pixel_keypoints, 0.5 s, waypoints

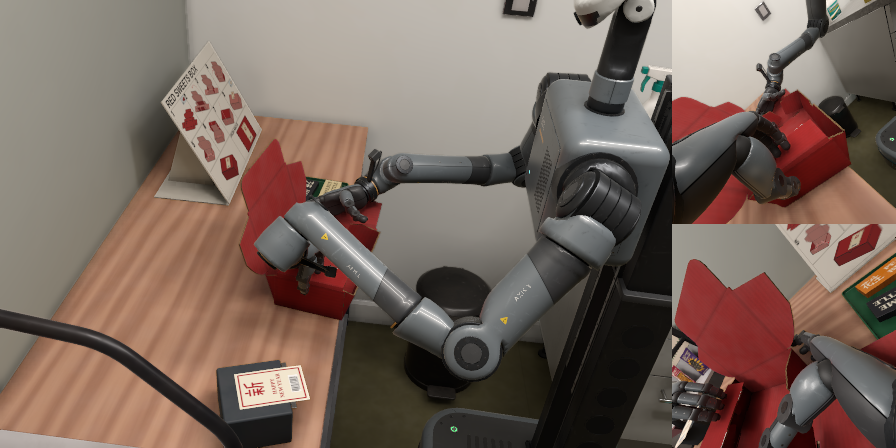R -21 0 1526, -22 68 -70, -94 4 33, 96, tips 17 -37 106, 32 129 106, 6 131 107, -21 131 103. L -53 106 1335, -3 71 71, -27 68 -69, 40, tips 17 -18 123, 26 -75 125, 6 -74 125, -15 -75 121. Base. Camera 931, 6 -82 -56

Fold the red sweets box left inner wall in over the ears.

R506452498519502498471504499t500500500i500500500r500500501 L471520506467602503477566506t500500500i500501500m500492503r500501500
